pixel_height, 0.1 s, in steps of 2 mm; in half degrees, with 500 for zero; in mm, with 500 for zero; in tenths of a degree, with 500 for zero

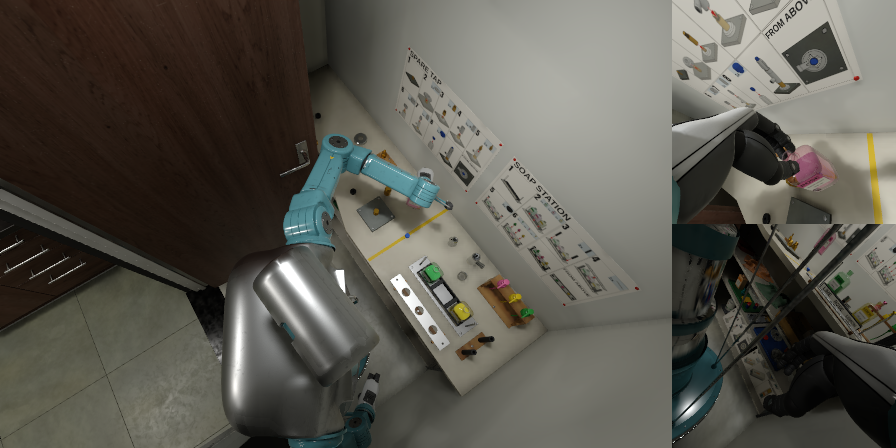R 84 1373 -111, 2 100 3, 49 -3 87, 44, tips 15 18 124, 24 76 125, 6 76 125. L 269 1106 531, -1 100 3, -23 3 -97, 12, tips 16 -33 124, 24 -59 126, 6 -60 125. Base. Camera 2169, -2 94 34, 100 2 0

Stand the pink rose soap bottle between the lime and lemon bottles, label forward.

R367387398500500500501t500500500i500500500m500500500 L432201532499515500488t501483494i498509497m500509497
